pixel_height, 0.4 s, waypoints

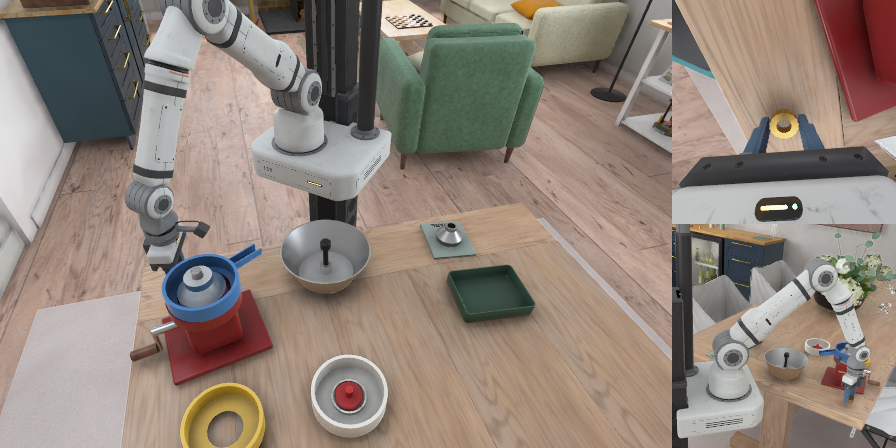R -363 723 647, 0 100 1, 5 1 -100, 40. Base. Camera 756, 0 66 75, 100 0 0

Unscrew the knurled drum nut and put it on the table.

R180280012500504500491 B500500500
